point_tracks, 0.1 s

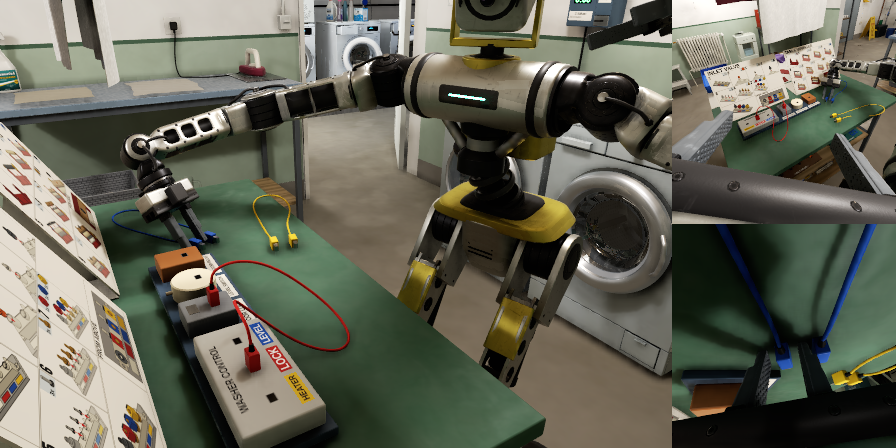R -289 34 1008, 51 86 7, 50 -36 79, 32. L 346 -240 609, -95 29 12, 9 -12 99, 110. Base. Camera 461, -1 -91 -41
0: (160.7, 188.9, 1.000)
1: (182.8, 245.1, 0.988)
2: (201.4, 235.2, 1.029)
10: (720.2, -7.5, 0.594)
11: (595.3, 39.9, 0.673)
12: (645.9, 11.1, 0.545)
base: (0.000, 0.000, 0.000)

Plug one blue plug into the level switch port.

0: (160.8, 188.9, 1.000)
1: (188.7, 241.9, 1.001)
2: (195.9, 238.1, 1.016)
